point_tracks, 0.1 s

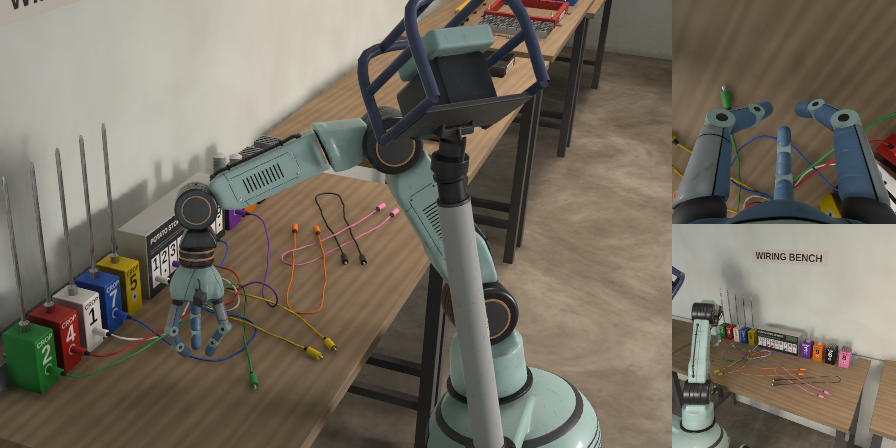R -243 214 1620, -3 98 22, -95 -9 30, 30, tips 0 -23 147, 20 11 146, -20 12 147. Base. Camera 1005, 3 -89 -45
0: (195.7, 279.4, 1.594)
1: (209.0, 347.2, 1.612)
2: (183.4, 343.4, 1.627)
3: (0.000, -0.023, 0.147)
4: (0.020, 0.011, 0.146)
5: (-0.020, 0.012, 0.147)
base: (0.000, 0.000, 0.000)

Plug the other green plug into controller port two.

0: (219.0, 281.9, 1.621)
1: (239.9, 347.6, 1.633)
2: (211.7, 350.0, 1.633)
5: (-0.019, 0.012, 0.147)
